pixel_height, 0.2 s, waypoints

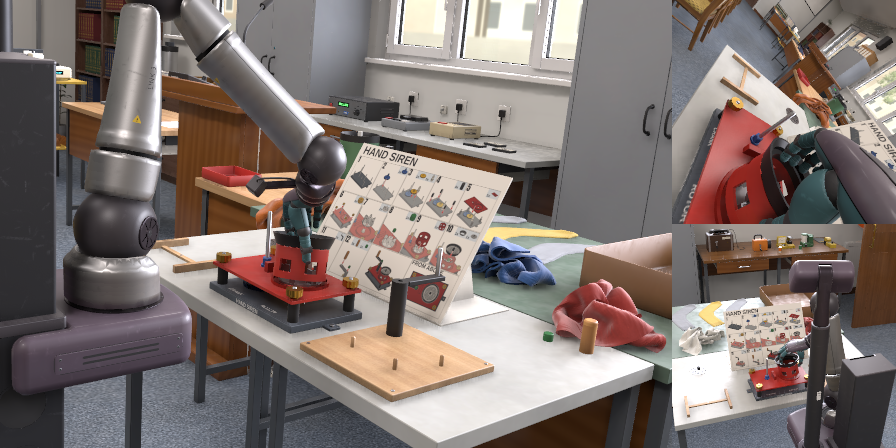R -36 373 1402, 10 96 26, -32 -22 92, 71, tips 15 2 124, 21 86 126, 4 89 126, -12 86 122, -28 87 109. Base. Camera 489, 2 23 97, 100 -8 0

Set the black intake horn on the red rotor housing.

R298243116501500500525t499479494i500529493m500525494r500528494l500524489 B500499500
